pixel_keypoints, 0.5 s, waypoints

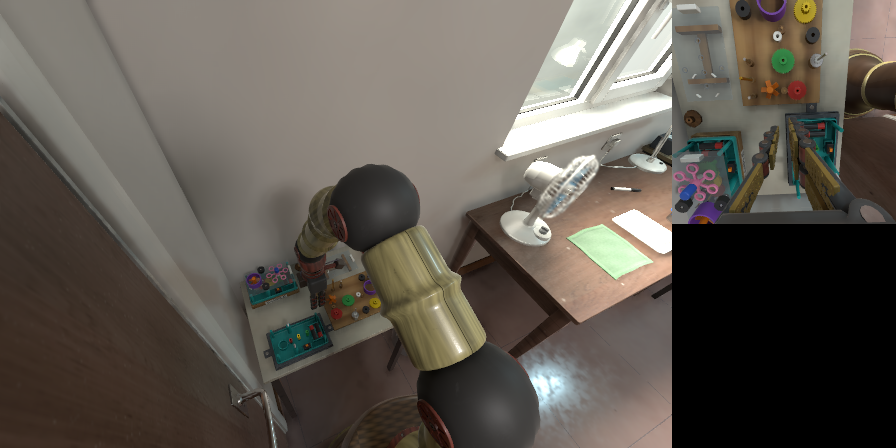R -65 248 957, 0 68 73, 39 68 -62, 16. Camera 976, 0 -67 -74

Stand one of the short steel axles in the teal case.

R484556569484580562487593564
